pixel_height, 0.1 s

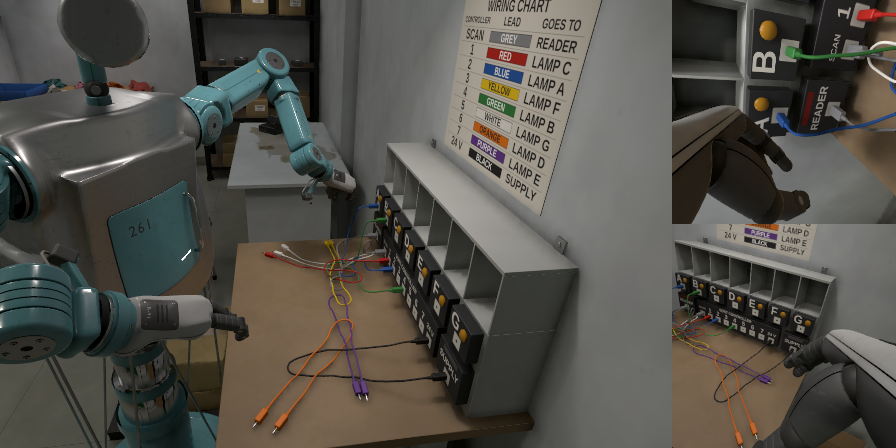R -180 397 430, -6 85 52, 97 -8 24, 96, tips 15 -12 123, 21 106 124, 4 106 125. L 31 512 1169, -4 77 63, -100 1 -8, 14, tips 15 -26 124, 15 -67 125, 6 -43 74. Base. Camera 692, 1 46 89, 100 -3 0

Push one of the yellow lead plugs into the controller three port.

R193335295t500500500 L328207140504479501499t500500500i500500500m500500500 B500500500
